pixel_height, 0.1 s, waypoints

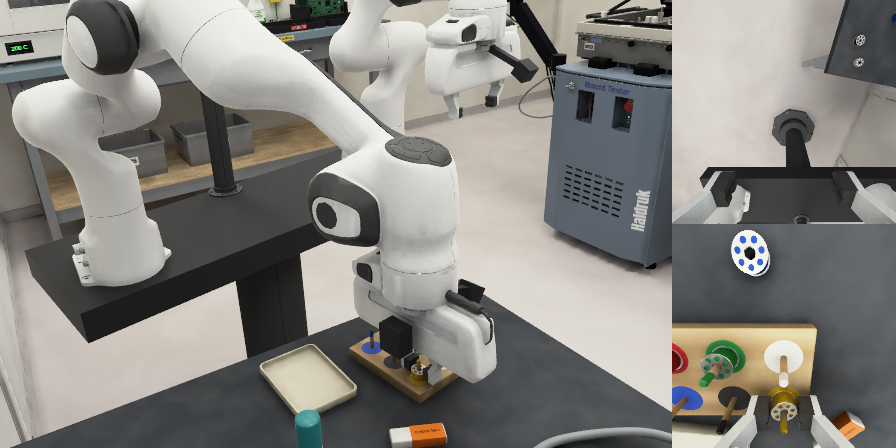R 74 485 619, 0 100 0, 64 0 -77, 22. L 213 261 1006, 0 100 0, -77 0 -64, 80. Camera 516, -3 42 91, 100 6 0

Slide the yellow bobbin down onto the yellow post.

R420365031500500500510 L473104256
